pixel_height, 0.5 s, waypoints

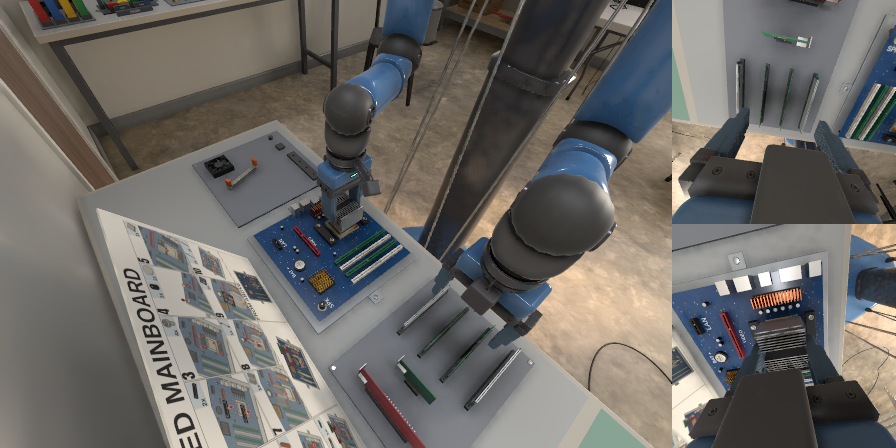R 27 477 425, 0 100 0, 78 0 62, 58. L 211 429 179, 0 100 0, -62 0 78, 94. Base. Camera 556, 2 78 62, 100 -3 0

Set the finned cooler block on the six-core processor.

R342211063500500500490 L467309126 B500500500
